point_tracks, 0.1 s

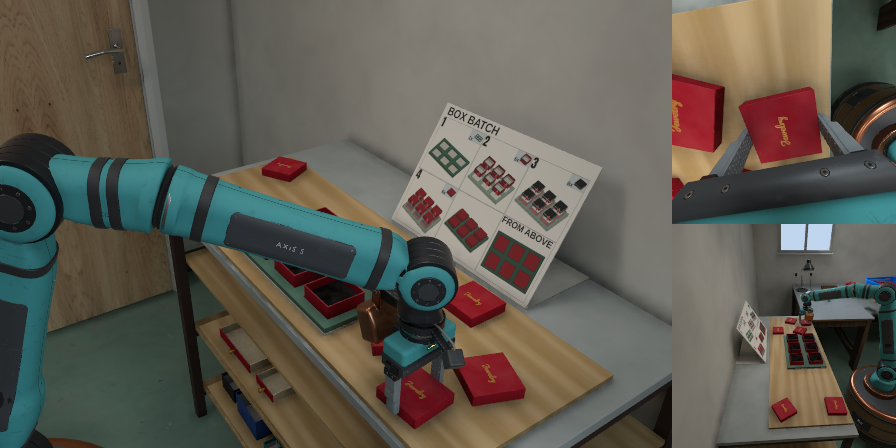R 125 263 1033, 0 86 51, -78 32 -54, 87. Camera 780, 0 -86 -50
0: (419.5, 329.9, 0.973)
1: (437.9, 374.2, 1.062)
2: (389.6, 405.0, 1.004)

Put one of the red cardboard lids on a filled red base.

0: (420.1, 317.1, 0.962)
1: (438.4, 363.2, 1.051)
2: (390.3, 393.3, 0.994)
